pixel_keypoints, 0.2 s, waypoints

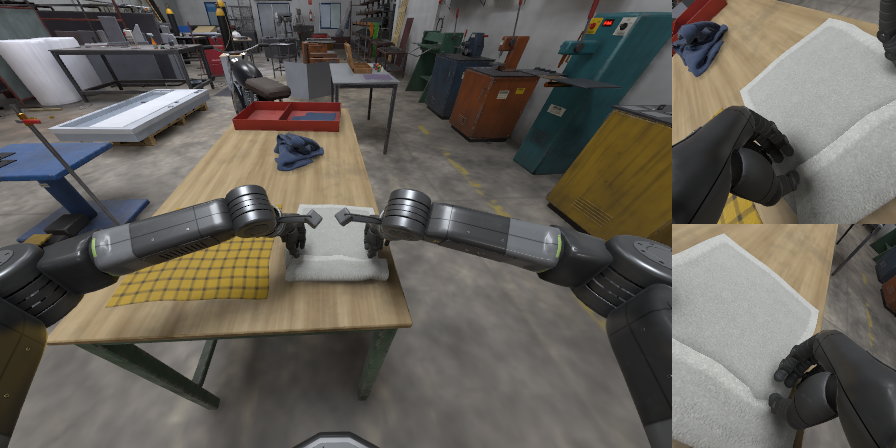R 88 67 576, -7 76 64, 1 -64 77, 14, tips 16 33 123, 21 62 125, 4 62 125, -13 61 121, -28 63 109. L -98 64 577, 8 77 63, -15 63 -76, 17, tips 15 -31 124, 21 -64 125, 4 -63 125, -12 -64 122, -28 -67 110. Base. Camera 1267, 0 -74 -67

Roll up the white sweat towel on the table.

R541487513534550507531532516t500497501i500502500m500502500r500503500l501503501 L453486513459549507464531516t500501500i499500500m500500500r500500500l500500500 B500500500
